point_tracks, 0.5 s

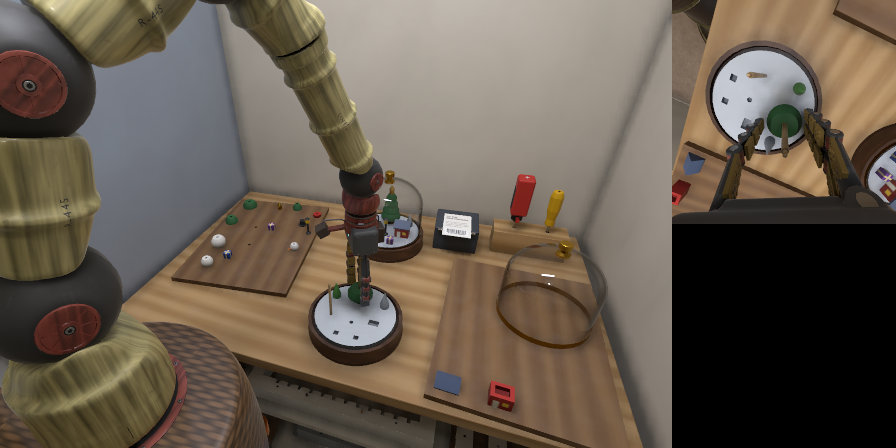R 56 143 853, 3 84 54, -18 -53 83, 65. Base. Camera 668, -3 -84 -54
0: (359.8, 243.1, 0.789)
1: (364.2, 299.0, 0.818)
2: (355.5, 274.0, 0.889)
base: (0.000, 0.000, 0.000)

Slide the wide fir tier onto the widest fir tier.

0: (354.3, 201.7, 0.753)
1: (359.1, 261.3, 0.783)
2: (350.4, 239.3, 0.852)
